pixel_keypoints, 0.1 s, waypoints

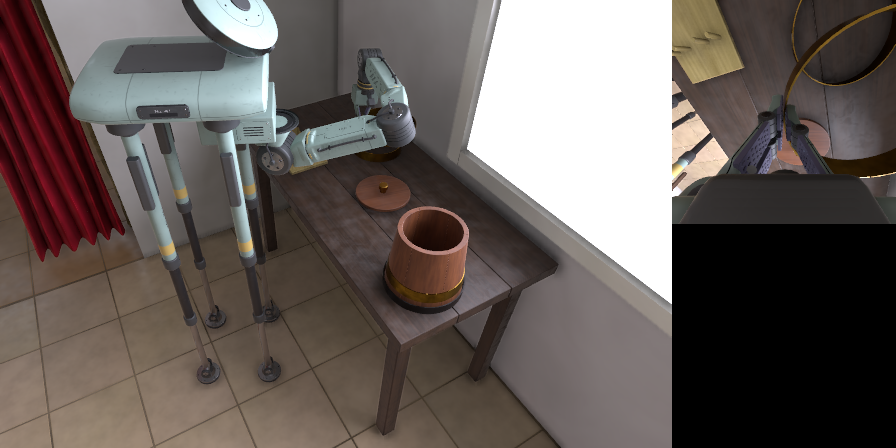R 89 -361 1724, -9 73 68, 97 -9 22, 2. Base. Camera 1103, 1 -73 -69

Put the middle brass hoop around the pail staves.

R535311452529358456531358454 B501500500
